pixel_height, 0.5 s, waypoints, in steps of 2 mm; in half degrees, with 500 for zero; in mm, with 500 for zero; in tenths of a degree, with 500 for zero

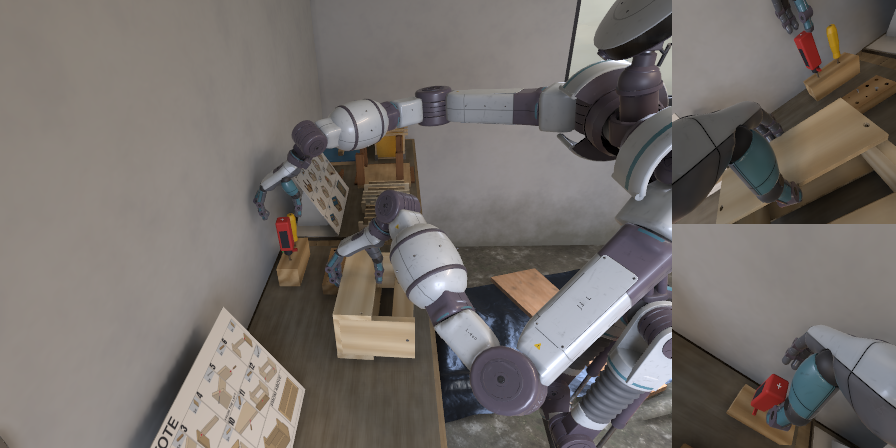R -229 618 1193, 1 100 -1, -100 1 7, 83, tips 21 7 153, 30 109 154, 6 110 155. L -5 717 962, 2 100 -1, 99 -2 -16, 88, tips 22 -5 153, 29 -113 155, 6 -114 154. Base. Camera 1704, -5 49 87, 100 9 0

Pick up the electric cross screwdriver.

R283229513500500500498t500501500i500499500m500499500 L358278491499499498486t503456494i499529499m500515499 B500500500
